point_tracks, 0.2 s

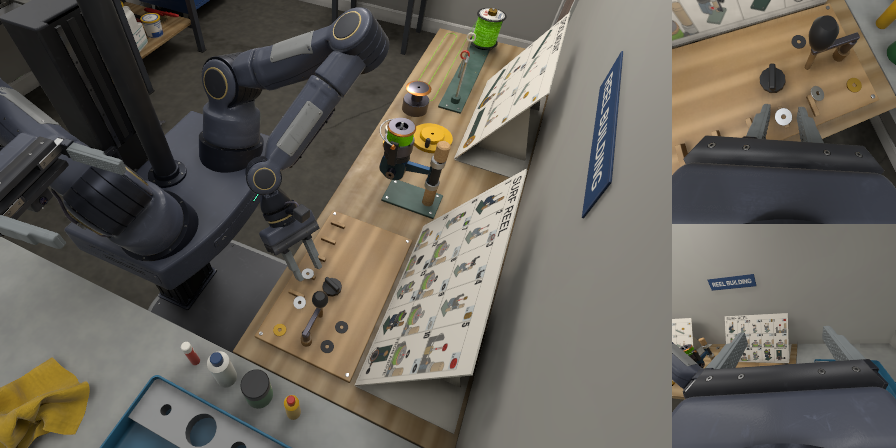R -304 -30 508, 95 28 -11, -29 77 -57, 110. L -61 97 902, 37 86 35, -78 49 -40, 38. Base. Camera 802, 2 -61 -79
0: (-2.0, 172.0, 0.521)
1: (115.6, 162.0, 0.546)
2: (47.1, 240.9, 0.471)
10: (283.8, 219.8, 0.860)
11: (295.5, 275.4, 0.890)
12: (317.3, 261.0, 0.913)
base: (0.000, 0.000, 0.000)

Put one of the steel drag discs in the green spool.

0: (-1.9, 172.0, 0.522)
1: (115.6, 162.0, 0.546)
2: (47.1, 240.8, 0.471)
10: (284.0, 221.6, 0.865)
11: (295.7, 276.8, 0.896)
12: (317.3, 262.4, 0.919)
